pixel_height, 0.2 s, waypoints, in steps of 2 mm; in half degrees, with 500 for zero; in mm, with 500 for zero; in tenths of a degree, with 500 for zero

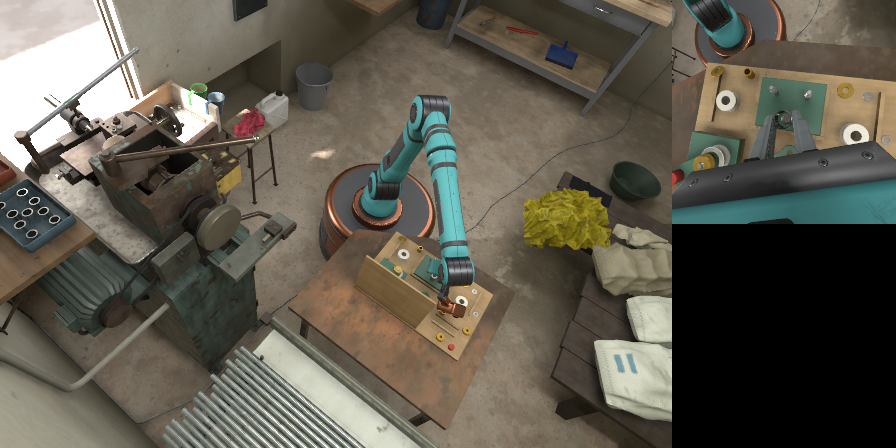R 506 1171 643, 14 87 48, 96 0 -28, 24. Base. Camera 2077, 10 82 56, 99 -13 0

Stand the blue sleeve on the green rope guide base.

R436273440500500500476 B500500500
